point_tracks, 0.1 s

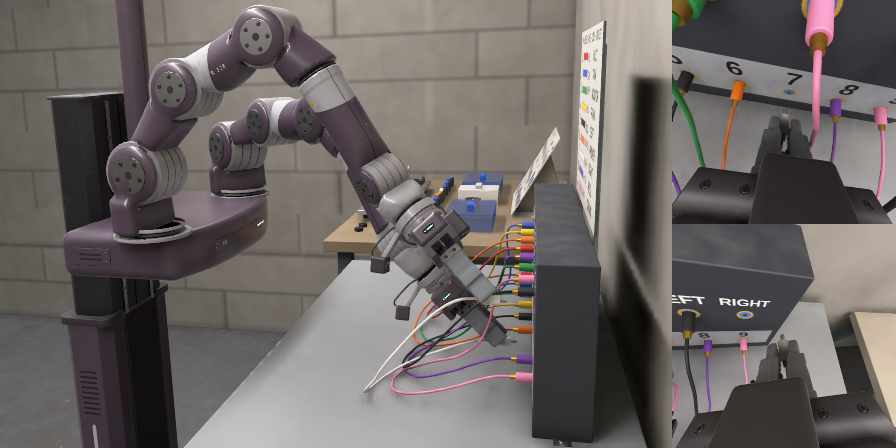R 205 94 991, 62 72 -33, -25 -22 -94, 12. L 264 182 1178, 70 71 -3, -26 21 -94, 12. Base. Camera 510, -3 -98 -21
0: (426.1, 228.2, 1.030)
1: (483.5, 291.9, 1.007)
2: (482.3, 288.9, 0.976)
10: (443.6, 281.3, 1.182)
11: (494.5, 336.9, 1.163)
12: (495.5, 329.9, 1.193)
base: (0.000, 0.000, 0.000)

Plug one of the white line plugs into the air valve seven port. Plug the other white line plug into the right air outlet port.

0: (426.3, 228.1, 1.032)
1: (483.5, 291.2, 1.002)
2: (482.8, 289.3, 0.983)
10: (443.8, 281.4, 1.183)
11: (494.8, 335.6, 1.170)
12: (495.5, 331.2, 1.189)
